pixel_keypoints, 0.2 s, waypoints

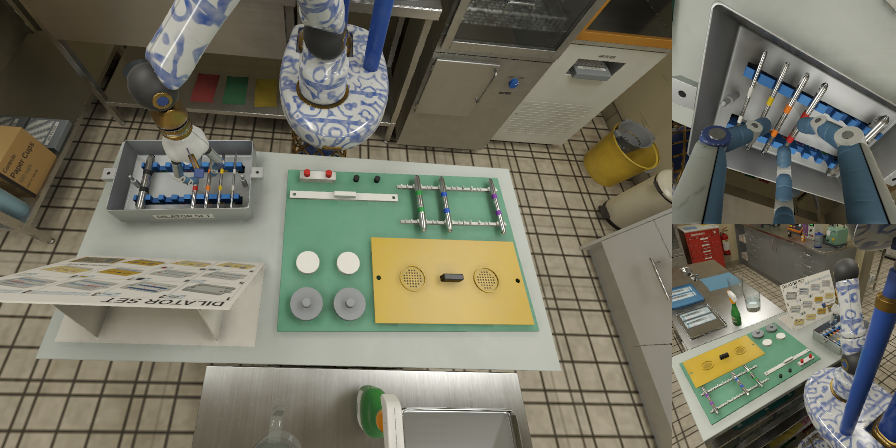R -328 -129 729, -10 40 91, -100 -4 -9, 35, tips 0 -25 146, 22 13 147, -22 13 147. Base. Camera 732, 8 -41 -91

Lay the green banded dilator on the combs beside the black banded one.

R372375505397423503377421505t500500500i500500500m500500500 B500500500
